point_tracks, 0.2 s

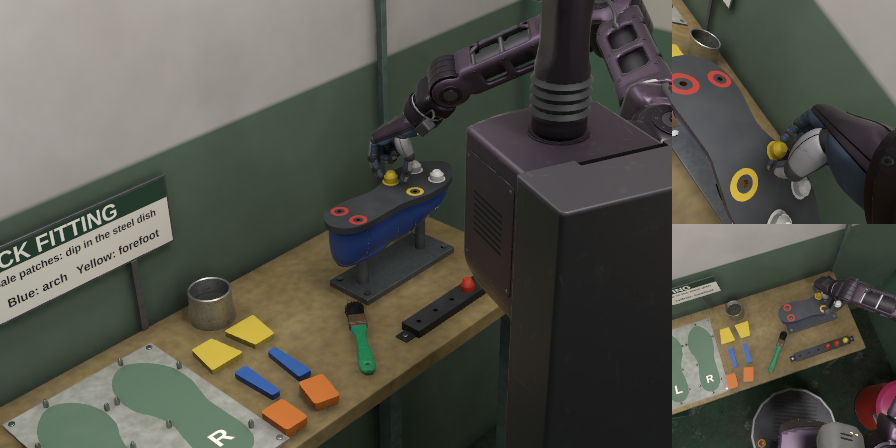R 92 -81 1712, 5 86 51, -89 -19 42, 18, tips 13 18 104, 12 61 105, 6 36 62, -8 34 55, -18 33 50. Base. Camera 959, -5 -86 -50
0: (388.5, 107.3, 1.651)
1: (400.9, 175.9, 1.704)
2: (380.1, 171.9, 1.720)
3: (0.013, 0.018, 0.104)
4: (0.012, 0.061, 0.105)
5: (0.006, 0.036, 0.062)
6: (-0.008, 0.034, 0.055)
7: (-0.018, 0.033, 0.050)
base: (0.000, 0.000, 0.000)

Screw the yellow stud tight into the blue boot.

0: (388.3, 107.3, 1.652)
1: (401.9, 174.0, 1.710)
2: (378.6, 173.5, 1.716)
3: (0.013, 0.019, 0.104)
5: (0.006, 0.037, 0.061)
